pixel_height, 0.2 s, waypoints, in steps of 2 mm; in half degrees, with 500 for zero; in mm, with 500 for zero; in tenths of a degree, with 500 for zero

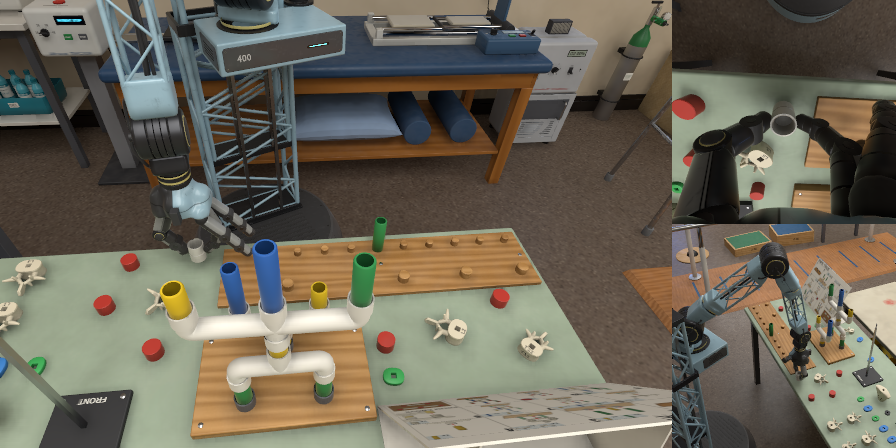R -292 648 612, 0 100 0, 99 0 11, 28, tips 0 -27 175, 30 115 165, 0 24 178, -30 114 166. Base. Camera 1421, 2 69 73, 100 -2 0

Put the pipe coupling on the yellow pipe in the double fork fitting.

R198240402500500500486t500510497i500492505m500485495r500495503 B500500500
